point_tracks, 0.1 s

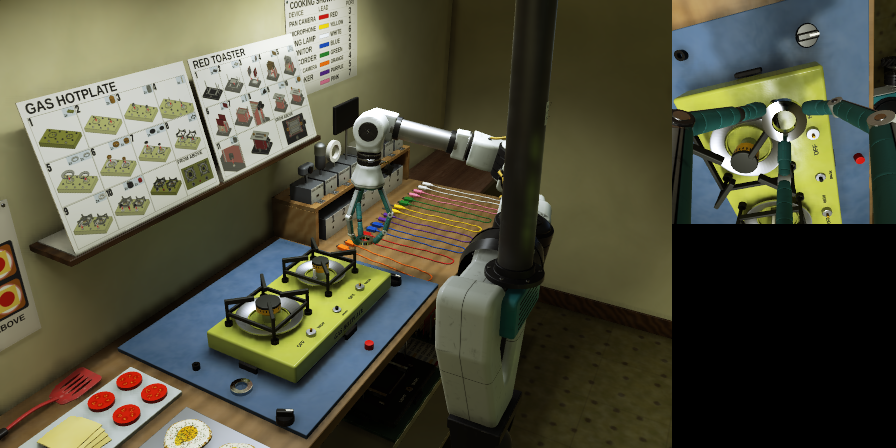R 74 36 1608, -4 92 38, 27 38 -88, 42, tips 0 -28 199, 25 13 200, -23 14 199. Base. Camera 914, -1 -90 -44
0: (365.9, 193.6, 1.562)
1: (359.6, 232.3, 1.636)
2: (367.1, 241.9, 1.580)
3: (0.000, -0.028, 0.199)
4: (0.025, 0.013, 0.200)
5: (-0.023, 0.014, 0.199)
base: (0.000, 0.000, 0.000)

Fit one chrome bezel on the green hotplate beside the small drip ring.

0: (361.0, 211.0, 1.500)
1: (358.0, 250.1, 1.573)
2: (362.5, 259.0, 1.531)
3: (0.000, -0.022, 0.198)
4: (0.018, 0.009, 0.198)
5: (-0.016, 0.009, 0.197)
